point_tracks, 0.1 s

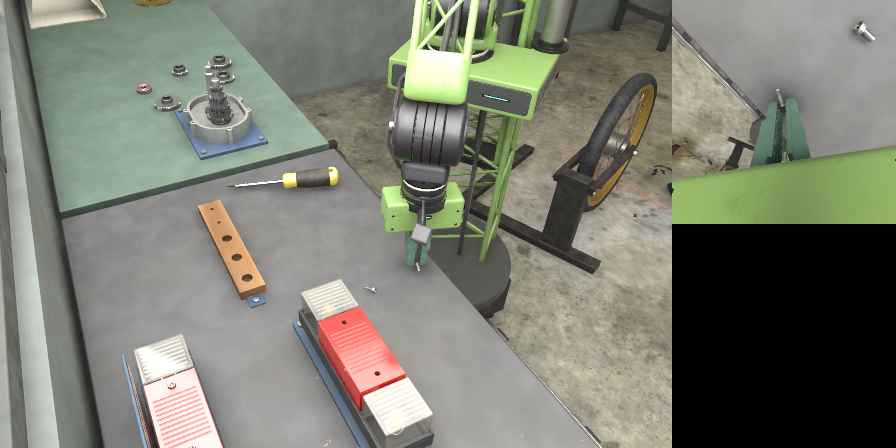R 125 62 928, 0 77 64, -99 8 -9, 7. Base. Camera 1566, 0 -77 -64
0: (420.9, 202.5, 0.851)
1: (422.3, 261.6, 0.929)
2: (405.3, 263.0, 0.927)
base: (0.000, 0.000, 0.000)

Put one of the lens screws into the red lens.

0: (421.1, 200.9, 0.849)
1: (420.2, 260.4, 0.927)
2: (407.8, 261.4, 0.925)
